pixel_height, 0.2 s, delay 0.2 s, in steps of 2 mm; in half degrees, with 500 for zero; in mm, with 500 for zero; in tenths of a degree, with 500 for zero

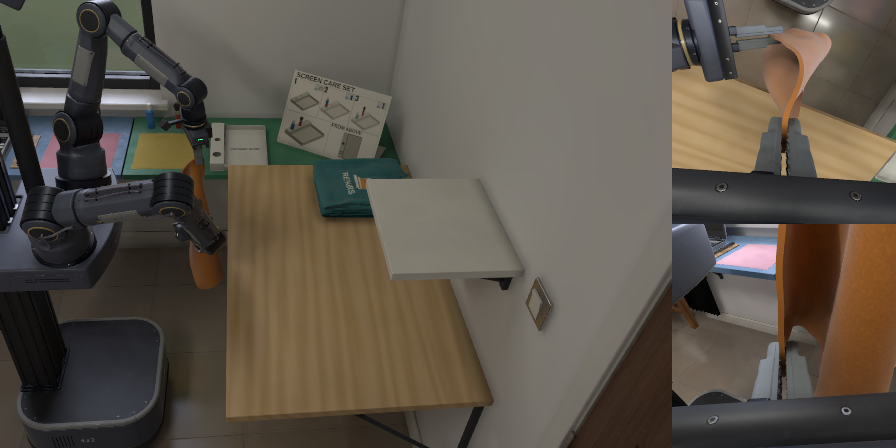R -368 1269 1477, -53 34 78, 83 0 56, 4. L -316 1077 1526, 3 100 1, -42 0 91, 4. Base. Camera 2172, 6 64 76, 100 -9 0

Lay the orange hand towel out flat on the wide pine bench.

R183224453487507493502 L197161544499477501502 B500500500
